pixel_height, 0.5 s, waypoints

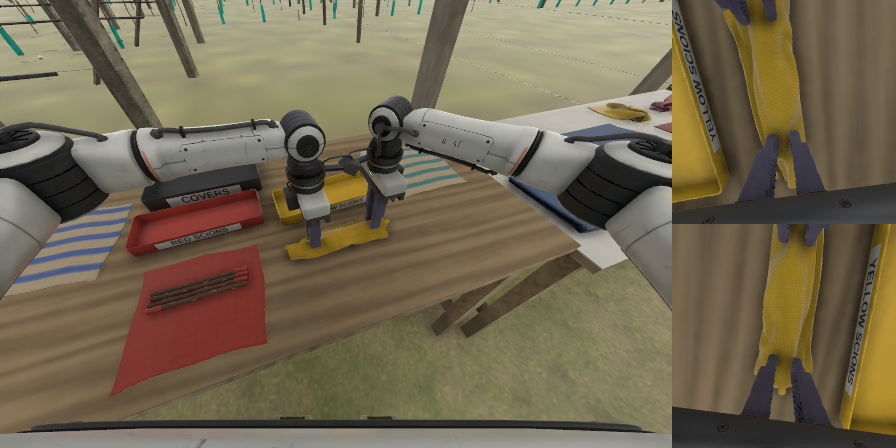R 95 430 392, 0 100 0, -33 0 94, 20. L -53 430 330, 0 100 0, 34 0 -94, 19. Base. Head 0 49. Camera 470, 0 75 66, 100 0 0

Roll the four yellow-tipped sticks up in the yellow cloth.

R371218040500500501487 L313237040501499500489 B500500500 E500500
